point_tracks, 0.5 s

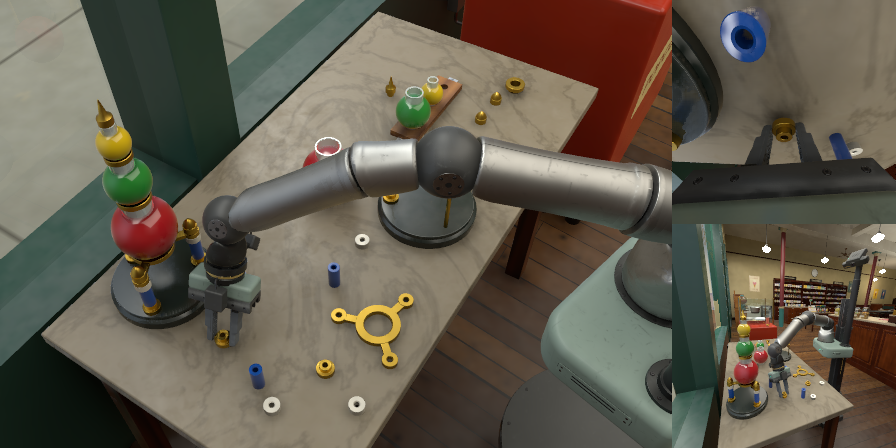R -194 190 1223, -10 88 46, 95 22 -22, 31. Base. Camera 1085, -3 -64 -77
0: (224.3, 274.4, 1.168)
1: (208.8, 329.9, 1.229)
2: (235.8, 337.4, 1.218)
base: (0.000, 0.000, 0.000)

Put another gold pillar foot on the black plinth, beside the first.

0: (250.6, 219.1, 1.138)
1: (239.9, 281.8, 1.194)
2: (263.7, 284.6, 1.189)
